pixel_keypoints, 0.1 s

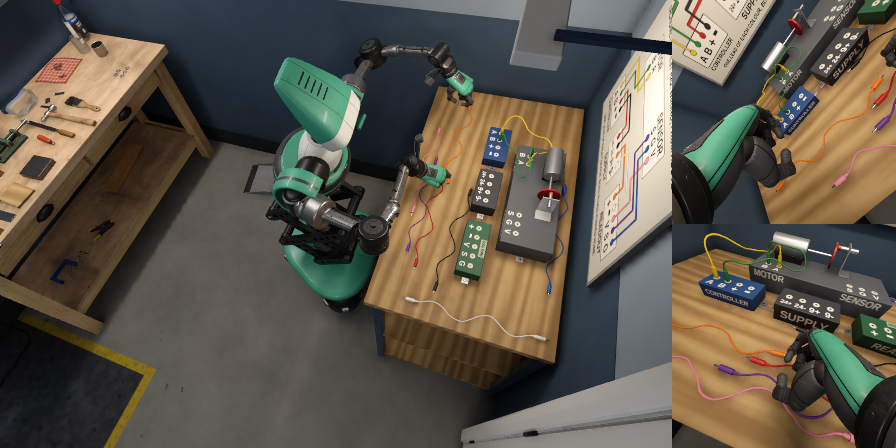R 389 -189 1560, 22 4 98, 94 26 -22, 9, tips 17 30 106, 18 64 108, 6 43 74, -10 40 66, -22 39 59. L 472 -460 1543, 18 40 90, -82 -45 36, 9, tips 17 -30 106, 18 -64 108, 7 -43 74, -10 -40 66, -22 -39 60. Base. Camera 1347, -11 -49 -86

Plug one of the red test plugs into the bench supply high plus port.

R599419506594425507604428505t500499500i499500500m500500500r500500500l501500499 L622278501613313499622317497t500501500i500500500m500501500r500500500l500500500 B500500500
